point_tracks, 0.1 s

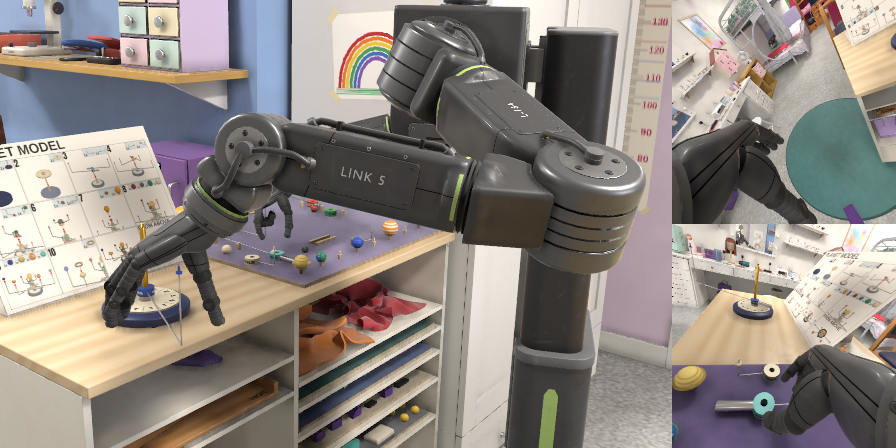R -128 20 1640, 13 98 -15, -94 7 -34, 27, tips 13 12 104, 13 66 105, 5 37 62, -8 34 55, -18 33 50. L -170 92 800, -2 96 27, 100 4 -7, 81, tips 13 10 103, 18 -89 104, 3 -90 105, -11 -90 102, -24 -88 86. Base. Camera 525, 2 -96 -27
0: (266.5, 176.8, 1.659)
1: (284.1, 231.8, 1.648)
2: (262.5, 233.6, 1.632)
3: (0.013, 0.012, 0.104)
4: (0.013, 0.066, 0.105)
5: (0.005, 0.037, 0.062)
6: (-0.008, 0.034, 0.055)
7: (-0.018, 0.033, 0.050)
10: (163.3, 198.4, 0.768)
11: (216.3, 315.6, 0.797)
12: (119.1, 310.6, 0.804)
13: (0.013, 0.010, 0.103)
14: (0.018, -0.089, 0.104)
15: (0.003, -0.090, 0.105)
16: (-0.011, -0.090, 0.102)
17: (-0.024, -0.088, 0.086)
base: (0.000, 0.000, 0.000)

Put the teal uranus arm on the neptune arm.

0: (267.3, 182.6, 1.658)
1: (285.0, 237.7, 1.648)
2: (263.2, 239.5, 1.632)
4: (0.013, 0.067, 0.105)
10: (163.5, 198.4, 0.768)
11: (216.4, 315.6, 0.797)
12: (119.2, 310.5, 0.804)
